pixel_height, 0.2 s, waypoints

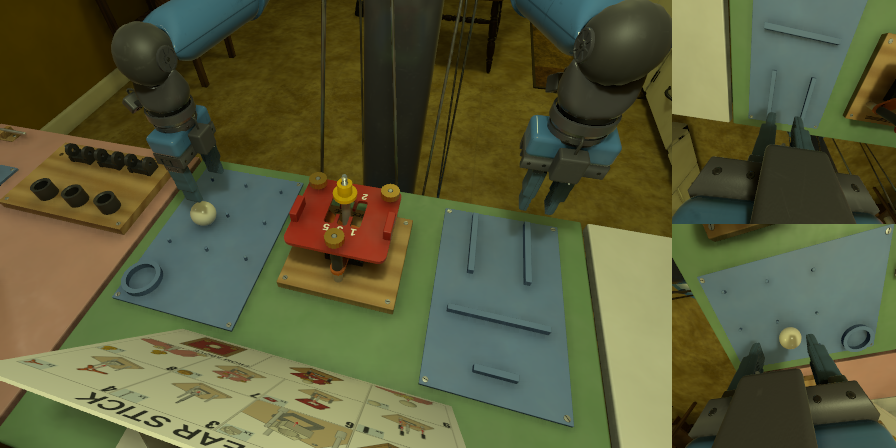R -255 445 471, 1 100 0, -32 0 -95, 62. L 267 411 365, 0 100 0, -96 0 29, 24. Base. Camera 558, -4 77 63, 100 6 0

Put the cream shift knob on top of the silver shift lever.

R195195071500477501500 L537199147500500500499 B500500500
